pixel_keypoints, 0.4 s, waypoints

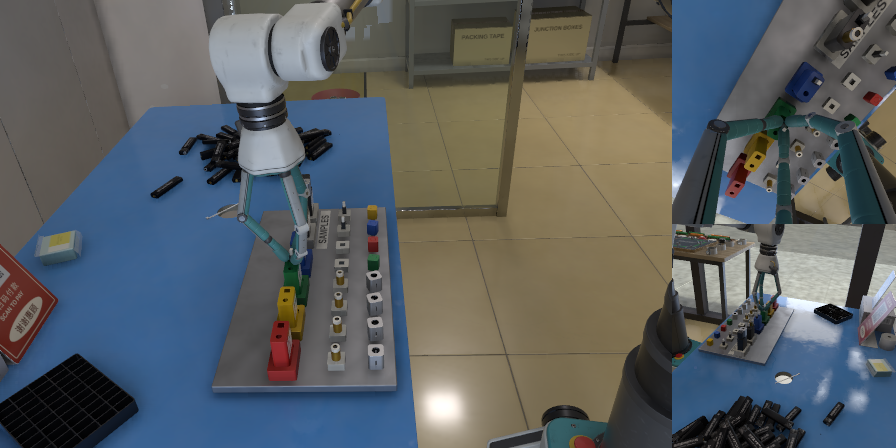R -64 42 787, 12 83 54, 99 -12 -4, 5, tips 0 -8 199, 7 4 199, -9 5 199. Base. Camera 538, -6 -84 -54

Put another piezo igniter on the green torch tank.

R440433500444544500465541500t500498500i503501500m498502500 B500500500
